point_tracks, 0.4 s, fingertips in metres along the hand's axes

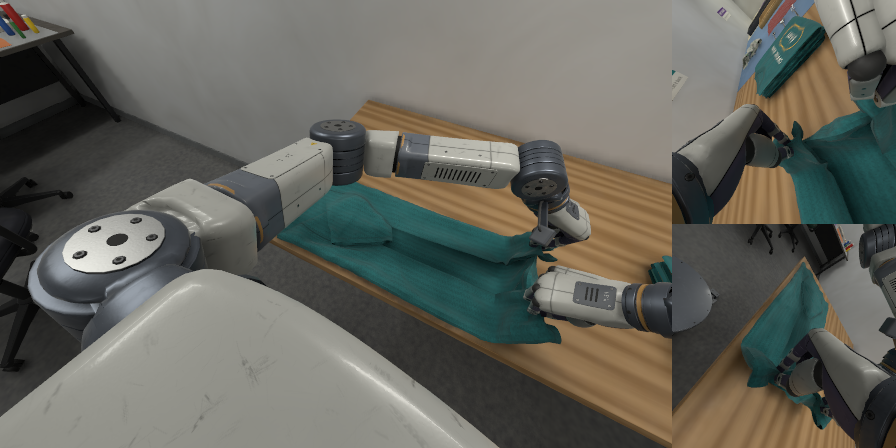R 361 155 456, 18 42 89, -88 -34 34, 0, tips 13 35 125, 17 50 125, 7 45 63, -10 42 56, -22 42 51. L 434 42 538, 12 47 87, -95 -21 25, 0, tips 14 -39 125, 16 -55 127, 6 -45 63, -10 -43 56, -22 -42 51. Base. Head 39 54. Camera 560, 0 -58 -81
0: (579.9, 298.8, 0.350)
1: (541.2, 311.4, 0.453)
2: (528.5, 306.4, 0.460)
3 thumb: (0.013, 0.035, 0.125)
4 index: (0.017, 0.050, 0.125)
5 middle: (0.007, 0.045, 0.063)
6 ring: (-0.010, 0.042, 0.056)
7 little: (-0.022, 0.042, 0.051)
10: (579.9, 214.7, 0.433)
11: (533.8, 241.8, 0.540)
12: (544.5, 244.0, 0.535)
13 thumb: (0.014, -0.039, 0.125)
14 index: (0.016, -0.055, 0.127)
15 middle: (0.006, -0.045, 0.063)
16 ring: (-0.010, -0.043, 0.056)
17 little: (-0.022, -0.042, 0.051)
base: (0.000, 0.000, 0.000)
head: (0.677, 0.947)

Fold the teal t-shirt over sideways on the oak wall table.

0: (566.7, 274.3, 0.329)
1: (532.8, 294.6, 0.431)
2: (519.3, 289.8, 0.438)
3 thumb: (0.020, 0.075, 0.103)
4 index: (0.025, 0.012, 0.100)
6 ring: (-0.011, 0.043, 0.056)
10: (569.7, 190.4, 0.413)
11: (526.5, 224.6, 0.519)
12: (537.8, 226.5, 0.514)
13 thumb: (0.020, -0.080, 0.102)
14 index: (0.025, -0.013, 0.100)
17 little: (-0.021, -0.042, 0.051)
